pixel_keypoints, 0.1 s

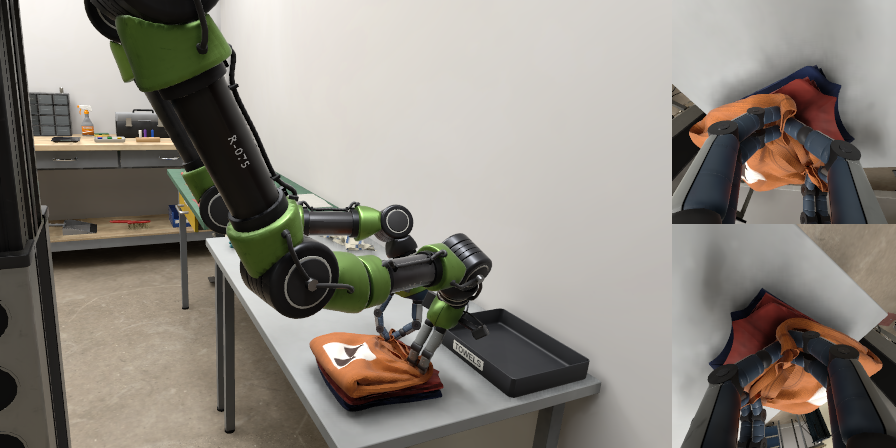R 162 265 976, -39 90 20, -47 0 -88, 0, tips 0 -7 142, 12 9 145, -12 9 145. L 116 234 1076, -31 95 3, 94 31 -14, 0, tips 0 7 142, 12 -10 146, -12 -9 145. Base. Camera 1372, 5 -96 -27

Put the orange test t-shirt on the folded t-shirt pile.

R610625500586704501582709501t500509496i500491496m500491496 L571585500559667501550663501t500492496i500510496m500508497
